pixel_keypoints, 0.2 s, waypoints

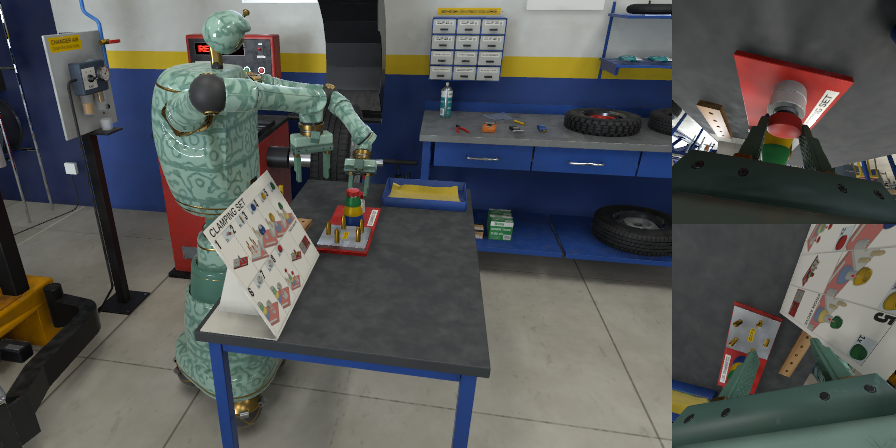R -67 -139 1431, 0 91 41, -92 16 -35, 72. L 77 -109 1779, -12 98 -17, 98 8 -20, 43. Base. Camera 723, -1 -91 -41

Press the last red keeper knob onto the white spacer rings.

R475365500 L524407501527456502513454501 B500500500
